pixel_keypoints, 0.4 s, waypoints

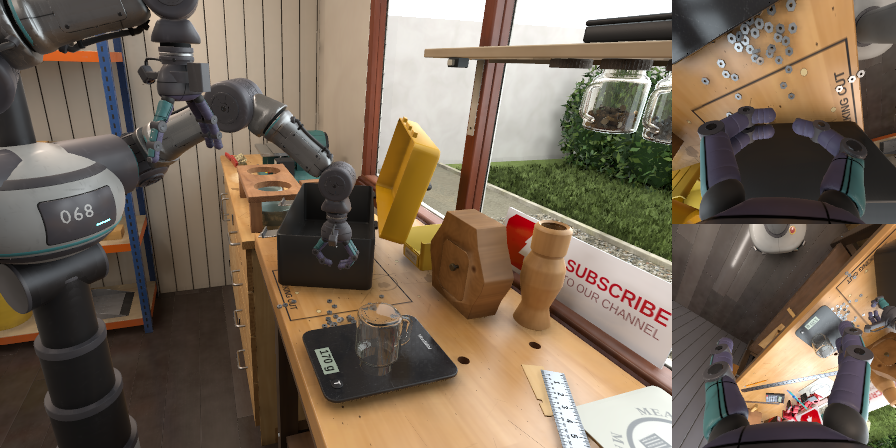R -186 -95 511, -3 93 37, 46 -31 83, 83, tips 0 -50 96, 8 49 97, -8 49 97. L -1 83 794, -3 93 37, -98 -10 17, 13, tips 0 12 84, 8 -12 85, -8 -12 85. Camera 462, 3 -93 -37

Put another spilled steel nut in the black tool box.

R339227501 L499545544488623544507628541t500500500i500500500m500500500
